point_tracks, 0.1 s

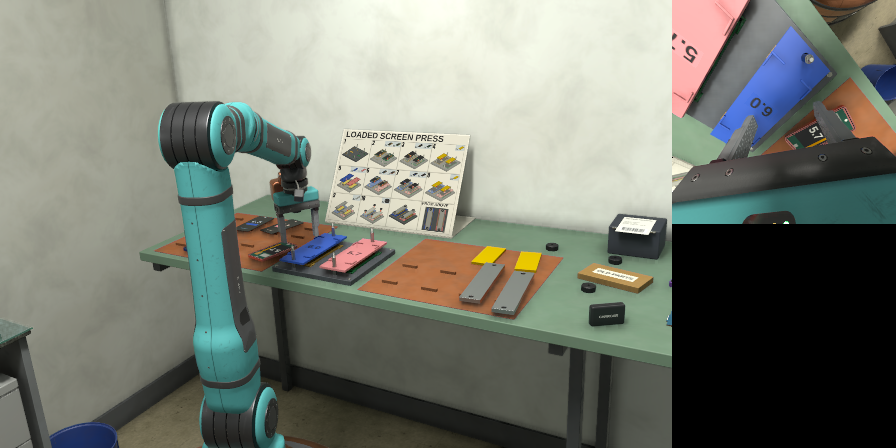R -96 29 1853, 7 94 32, -92 19 -35, 79. Base. Camera 683, -7 -95 -32
0: (294.6, 190.4, 1.814)
1: (316.1, 230.2, 1.870)
2: (281.1, 237.5, 1.835)
base: (0.000, 0.000, 0.000)

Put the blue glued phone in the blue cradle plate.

0: (285.5, 189.5, 1.830)
1: (305.1, 228.3, 1.893)
2: (273.3, 237.1, 1.842)
